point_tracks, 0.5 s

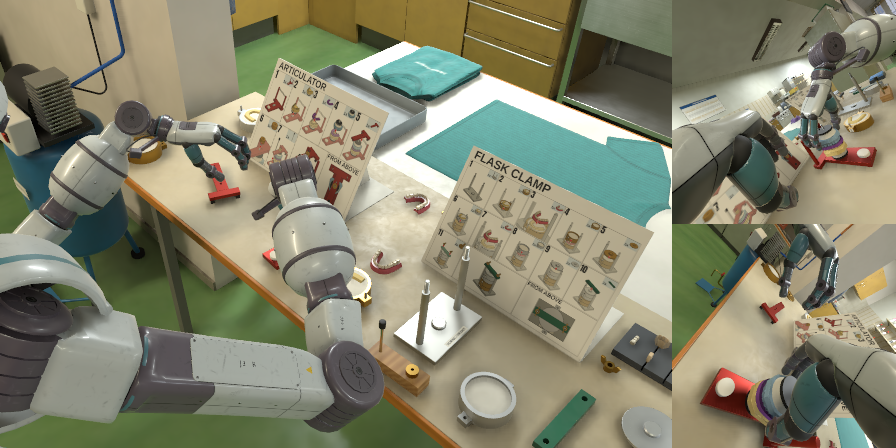R -89 -13 1502, 29 62 73, -43 -59 68, 78, tips 22 9 153, 30 107 155, 6 108 155. L -259 -136 1550, 54 65 54, -84 40 36, 53, tips 21 -21 153, 30 -94 155, 6 -94 154. Base. Camera 1051, 0 -77 -64
0: (279.4, 184.3, 1.414)
1: (305.8, 230.2, 1.469)
2: (289.5, 205.8, 1.535)
3: (0.022, 0.009, 0.153)
4: (0.030, 0.107, 0.155)
5: (0.006, 0.108, 0.155)
10: (197.4, 132.0, 1.486)
11: (217.9, 173.9, 1.563)
12: (241.1, 161.1, 1.537)
13: (0.021, -0.021, 0.153)
14: (0.030, -0.094, 0.155)
15: (0.006, -0.094, 0.154)
base: (0.000, 0.000, 0.000)

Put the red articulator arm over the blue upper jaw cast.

0: (281.8, 171.4, 1.377)
1: (307.3, 219.4, 1.433)
2: (291.5, 193.9, 1.499)
3: (0.022, 0.008, 0.154)
4: (0.030, 0.108, 0.155)
10: (199.0, 124.7, 1.524)
11: (209.2, 163.8, 1.615)
12: (234.9, 154.1, 1.604)
15: (0.006, -0.094, 0.155)
